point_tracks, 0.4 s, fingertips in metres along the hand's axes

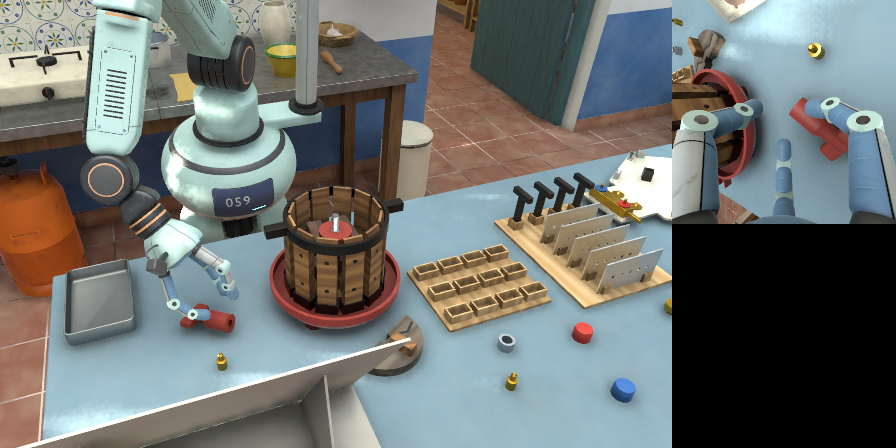R -192 121 877, 59 76 28, -72 34 60, 50, tips 0 -33 146, 29 16 146, -29 17 146. Base. Camera 687, 1 -81 -59
0: (168.5, 241.6, 0.843)
1: (230.8, 291.0, 0.856)
2: (205.3, 301.9, 0.898)
3 thumb: (0.000, -0.033, 0.146)
4 index: (0.029, 0.016, 0.146)
5 middle: (-0.029, 0.017, 0.146)
base: (0.000, 0.000, 0.000)

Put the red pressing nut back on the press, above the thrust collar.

0: (149.2, 260.6, 0.884)
1: (215.2, 287.9, 0.858)
2: (205.0, 311.3, 0.904)
3 thumb: (0.000, -0.033, 0.147)
4 index: (0.028, 0.017, 0.147)
5 middle: (-0.029, 0.017, 0.147)
